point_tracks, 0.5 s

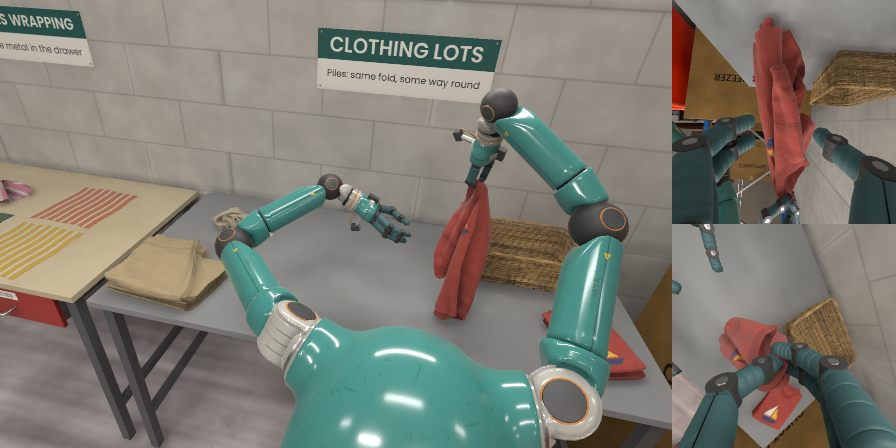R 354 -110 997, 8 57 82, 62 -67 40, 0, tips 0 -7 144, 12 -4 143, -12 5 147. L 188 13 1084, 87 49 6, 22 -49 84, 60, tips 0 39 145, 12 -38 147, -12 -38 147. Base. Camera 828, 4 -85 -52
0: (485.1, 145.5, 0.899)
1: (472.4, 182.3, 0.993)
2: (476.2, 177.4, 1.001)
3: (0.000, -0.007, 0.144)
4: (0.012, -0.004, 0.143)
5: (-0.012, 0.005, 0.147)
10: (365.3, 206.3, 1.077)
11: (403.9, 220.5, 1.118)
12: (401.9, 235.2, 1.050)
13: (0.000, 0.039, 0.145)
14: (0.012, -0.038, 0.147)
15: (-0.012, -0.038, 0.147)
base: (0.000, 0.000, 0.000)

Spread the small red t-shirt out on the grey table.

0: (487.4, 139.7, 0.888)
1: (474.9, 176.7, 0.984)
2: (476.8, 171.0, 0.993)
3: (0.000, 0.016, 0.130)
4: (0.012, -0.017, 0.136)
5: (-0.012, -0.018, 0.135)
10: (367.5, 206.9, 1.074)
11: (407.4, 219.3, 1.111)
12: (405.6, 234.0, 1.044)
14: (0.012, -0.037, 0.147)
